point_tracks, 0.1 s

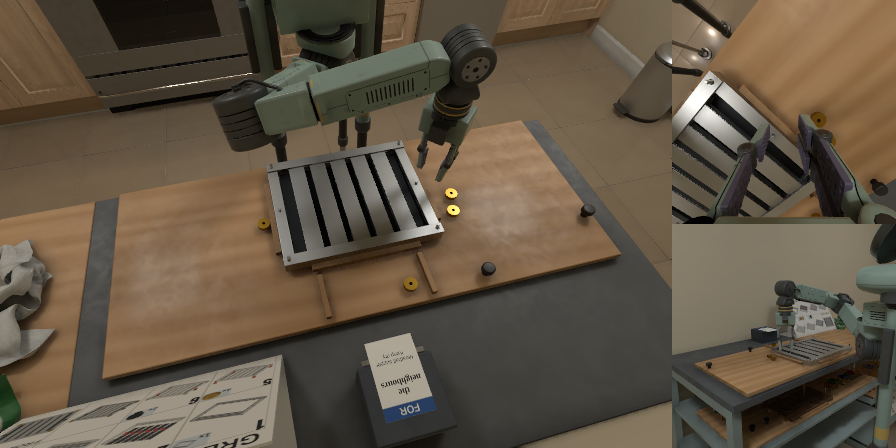R 201 -124 781, 0 54 84, 85 44 -28, 36. Base. Camera 1556, -1 -55 -84
0: (446.0, 118.4, 0.680)
1: (419.6, 157.9, 0.789)
2: (444.4, 168.5, 0.773)
base: (0.000, 0.000, 0.000)

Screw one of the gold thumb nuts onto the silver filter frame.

0: (468.8, 127.0, 0.668)
1: (438.6, 168.5, 0.773)
2: (465.9, 175.2, 0.763)
